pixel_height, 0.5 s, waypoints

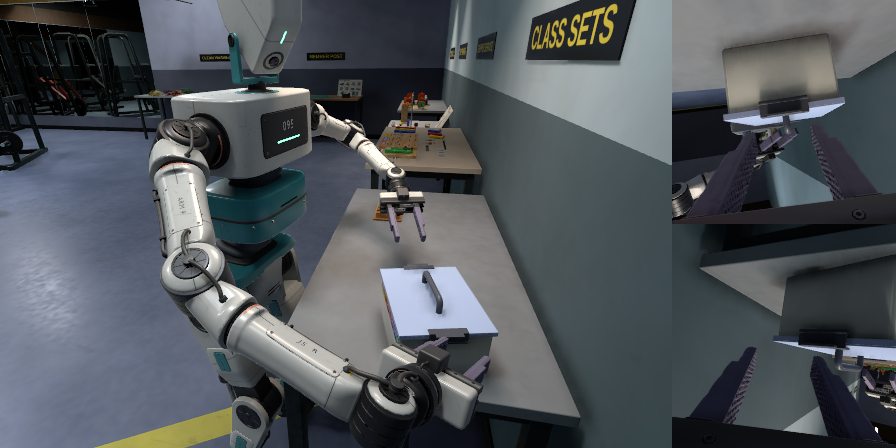R 204 448 477, 60 35 72, -77 0 64, 60. L 198 442 919, 4 34 -94, 100 0 4, 60. Base. Camera 606, 0 40 92, 100 1 0

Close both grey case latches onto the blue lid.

R463353164 L409235164500500500500 B500500500
